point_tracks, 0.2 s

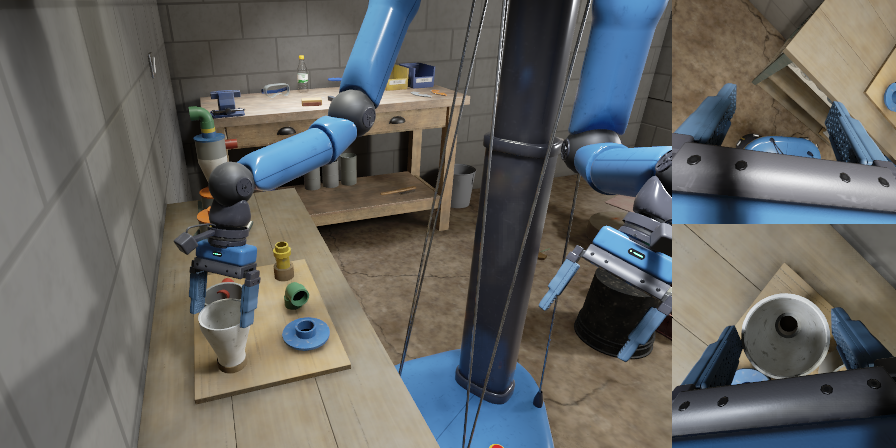R -199 153 789, -11 98 14, -92 -15 37, 94. L 324 131 588, -49 85 17, -70 -50 50, 94. Base. Camera 615, -3 -90 -44
0: (226.0, 243.7, 0.773)
1: (248.3, 318.7, 0.768)
2: (194.4, 304.0, 0.810)
10: (640.6, 246.1, 0.568)
11: (543.6, 298.3, 0.617)
12: (629.7, 352.6, 0.560)
base: (0.000, 0.000, 0.000)

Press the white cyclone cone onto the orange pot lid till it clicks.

0: (227.3, 252.1, 0.780)
1: (249.3, 326.5, 0.775)
2: (195.9, 311.4, 0.817)
10: (640.3, 245.8, 0.568)
11: (543.3, 298.1, 0.617)
12: (629.4, 352.4, 0.560)
